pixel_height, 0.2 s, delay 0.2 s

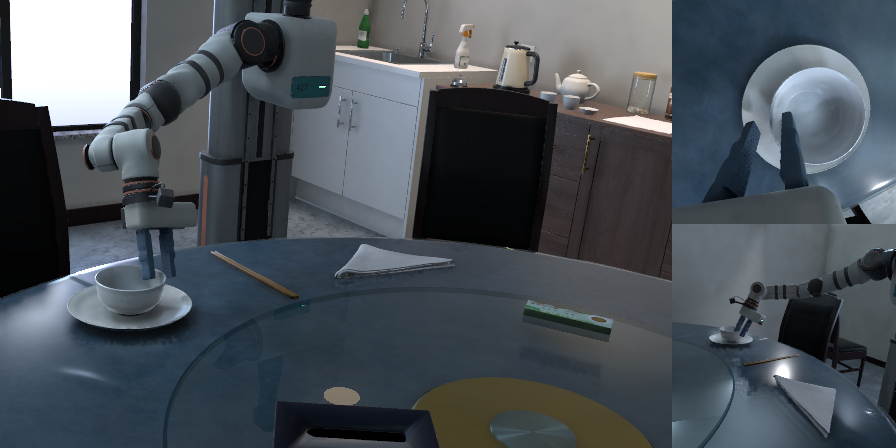R -263 511 1277, 21 90 -38, -61 -18 -77, 34. Camera 576, 3 30 95, 100 -9 0

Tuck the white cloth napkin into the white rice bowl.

R171243110502498497509
